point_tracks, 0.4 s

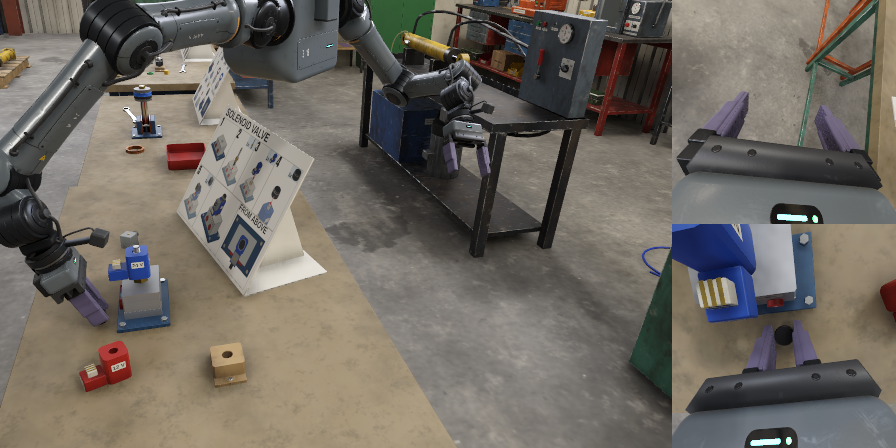R -425 156 972, 34 77 55, 35 44 -83, 27. L 341 -140 1393, 9 96 -27, -90 -4 -44, 94. Base. Camera 619, 5 -89 -45
0: (55.3, 261.6, 0.906)
1: (97.1, 303.2, 0.991)
2: (96.7, 318.1, 0.952)
10: (460.9, 125.5, 1.426)
11: (450.2, 166.3, 1.368)
12: (485.3, 170.0, 1.418)
base: (0.000, 0.000, 0.000)

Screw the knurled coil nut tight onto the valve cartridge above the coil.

0: (53.5, 251.0, 0.897)
1: (95.6, 297.7, 0.972)
2: (95.6, 304.0, 0.955)
10: (461.0, 125.5, 1.425)
11: (450.2, 166.2, 1.368)
12: (485.4, 170.0, 1.418)
